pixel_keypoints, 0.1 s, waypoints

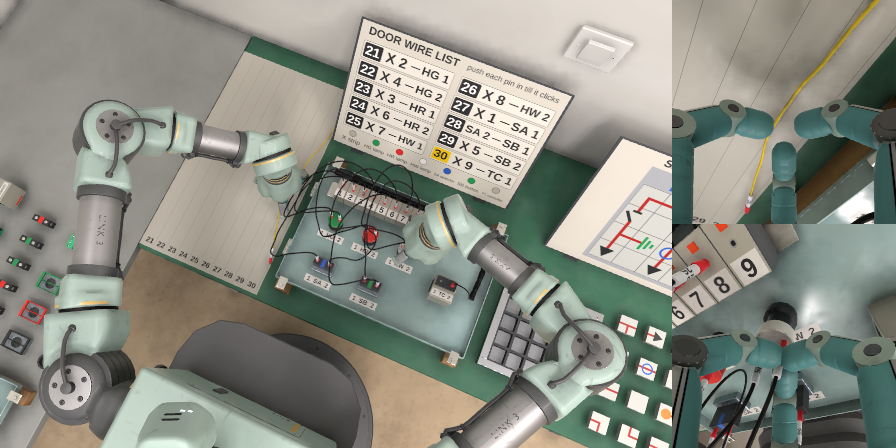R 156 52 1130, -13 23 96, 11 97 -22, 0, tips 0 -9 131, 5 3 131, -8 5 132. L -115 -63 1234, 1 27 96, 80 -58 16, 17, tips 0 17 133, 15 -8 132, -14 -8 133. Base. Camera 1196, 0 -27 -96

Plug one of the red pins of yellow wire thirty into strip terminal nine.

R591521511573528511575551508t500517486i479489479m524486476 L443433519454456517443467517i500500500m500499500 B500501500
